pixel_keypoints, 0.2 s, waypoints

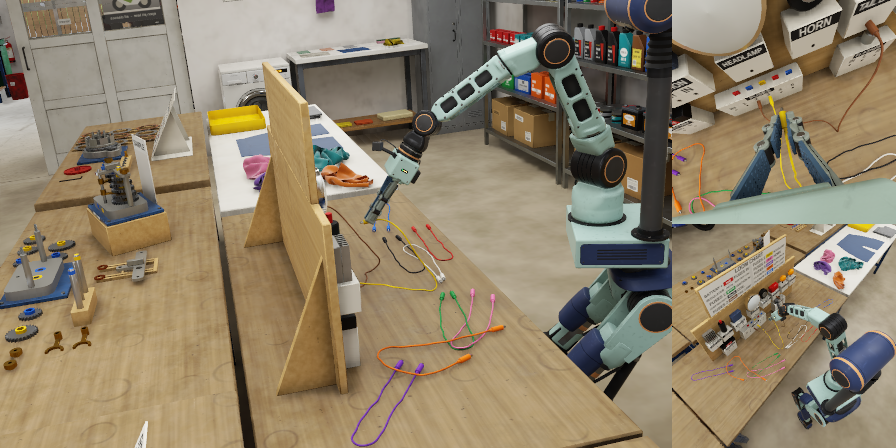R 96 -24 1890, -49 83 26, -8 -34 94, 10. Base. Camera 855, -10 -93 -34

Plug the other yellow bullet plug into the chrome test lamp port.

R546431485524492485522488480 B500500500
